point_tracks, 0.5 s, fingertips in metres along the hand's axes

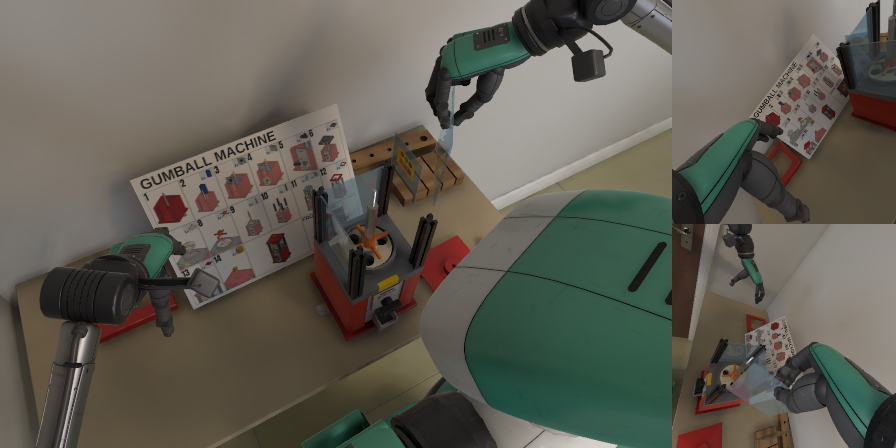R 157 -147 650, -8 53 84, -99 -13 -1, 0, tips 15 39 124, 24 52 125, 7 51 126, -10 43 56, -22 42 51. L -231 89 671, -2 56 83, 9 83 -55, 96, tips 15 16 121, 21 -108 123, 4 -110 123, -13 -111 119, -28 -108 100. Base. Camera 925, 1 -56 -83
0: (479.4, 40.5, 0.548)
1: (457.0, 116.4, 0.650)
2: (442.6, 114.4, 0.650)
3 thumb: (0.015, 0.039, 0.124)
4 index: (0.024, 0.052, 0.125)
5 middle: (0.007, 0.051, 0.126)
6 ring: (-0.010, 0.043, 0.056)
7 little: (-0.022, 0.042, 0.051)
10: (144.3, 241.3, 0.571)
11: (167.0, 324.5, 0.639)
12: (175.4, 250.4, 0.703)
13 thumb: (0.015, 0.016, 0.121)
14 index: (0.021, -0.108, 0.123)
15 middle: (0.004, -0.110, 0.123)
16 ring: (-0.013, -0.111, 0.119)
17 little: (-0.028, -0.108, 0.100)
base: (0.000, 0.000, 0.000)

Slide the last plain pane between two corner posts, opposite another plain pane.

0: (451.2, 54.9, 0.552)
1: (429.9, 126.0, 0.655)
2: (418.0, 130.0, 0.649)
3 thumb: (0.016, 0.054, 0.118)
4 index: (0.022, 0.045, 0.123)
5 middle: (0.006, 0.043, 0.121)
10: (143.9, 241.4, 0.571)
11: (166.7, 324.6, 0.639)
12: (175.1, 250.4, 0.703)
13 thumb: (0.016, 0.016, 0.121)
14 index: (0.022, -0.112, 0.121)
17 little: (-0.028, -0.109, 0.099)
